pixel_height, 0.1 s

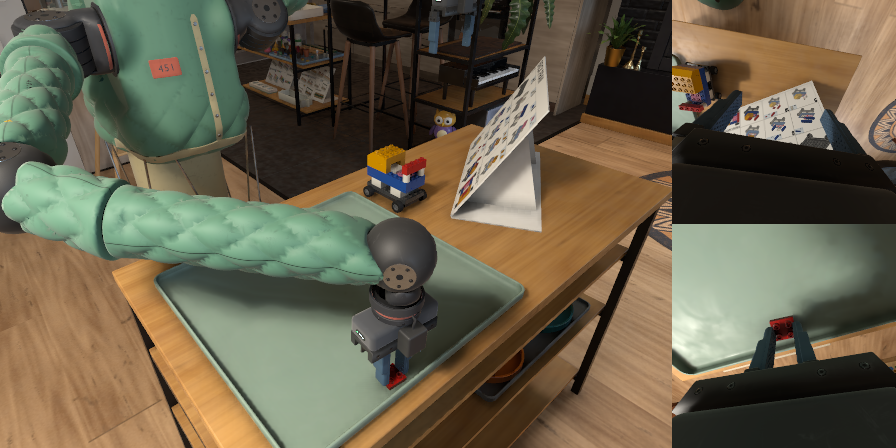R 64 533 422, 0 100 0, 84 0 55, 25. L 283 258 1202, 0 100 0, 82 0 57, 110. Base. Camera 558, -2 55 83, 100 3 0

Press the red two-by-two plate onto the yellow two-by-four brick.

R391368026500500500476 L449044300500500500500 B500500500
